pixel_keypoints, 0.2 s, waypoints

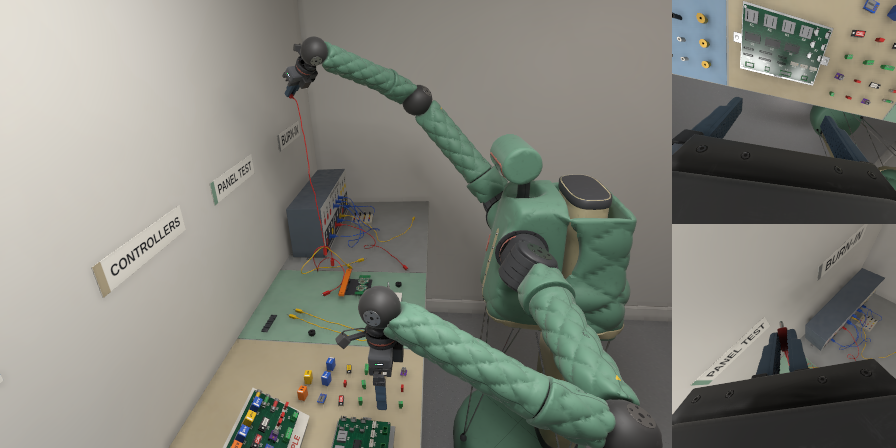R -166 -476 1557, -45 40 80, 73 -34 59, 12. L 111 362 975, 10 91 40, 20 -41 89, 110. Base. Camera 987, -10 -91 -40

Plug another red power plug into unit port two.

R467269499451304502456302498 L544673500550706500544770500 B500500500
